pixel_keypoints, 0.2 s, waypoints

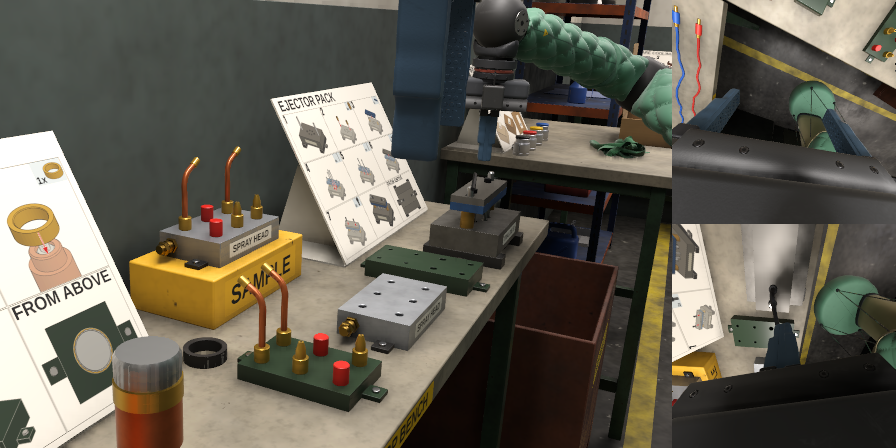R 245 -117 1165, -5 96 29, 99 9 -12, 0. L 53 -57 380, -4 96 28, 27 -26 93, 110. Camera 403, 4 -96 -28

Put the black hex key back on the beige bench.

R648286511628393513654396507 L615078500
